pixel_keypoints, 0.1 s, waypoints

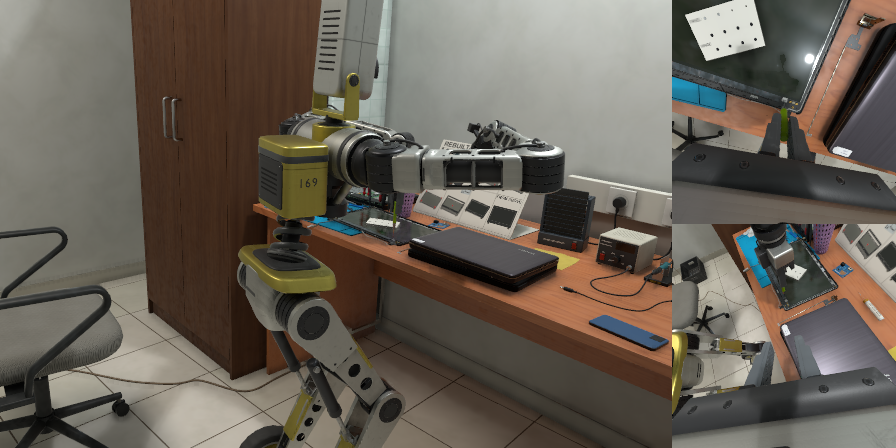R 310 -108 1515, -38 48 79, 87 -11 48, 30. L 187 -47 1776, -6 95 30, 73 25 -63, 10. Base. Camera 1320, 4 -96 -29

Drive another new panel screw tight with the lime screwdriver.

R640399500607439500622438500 L562421501559479501557477500 B501500500
